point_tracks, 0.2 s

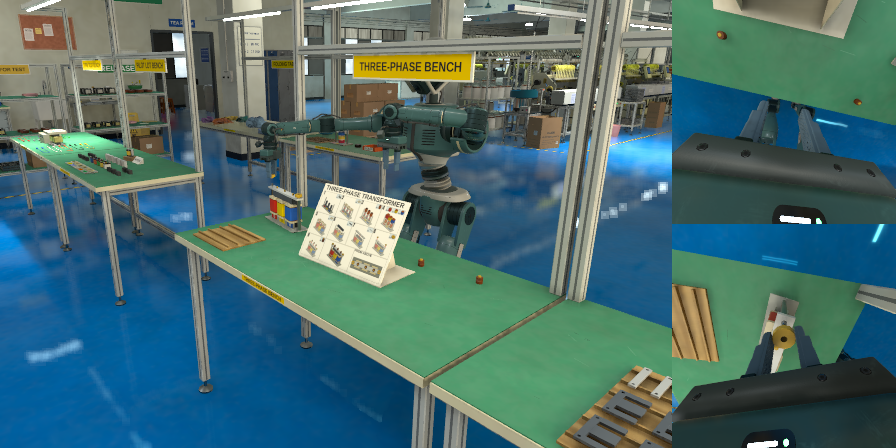R -300 -233 2374, 1 95 30, 46 -27 84, 30. L 211 -219 1949, 0 95 30, -66 -22 72, 43. Base. Camera 1506, 0 -95 -30
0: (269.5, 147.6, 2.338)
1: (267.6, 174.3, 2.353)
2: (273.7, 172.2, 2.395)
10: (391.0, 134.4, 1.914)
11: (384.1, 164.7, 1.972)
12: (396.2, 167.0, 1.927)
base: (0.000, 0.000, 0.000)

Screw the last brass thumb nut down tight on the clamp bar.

0: (269.7, 150.5, 2.344)
1: (269.7, 176.4, 2.371)
2: (272.1, 175.6, 2.388)
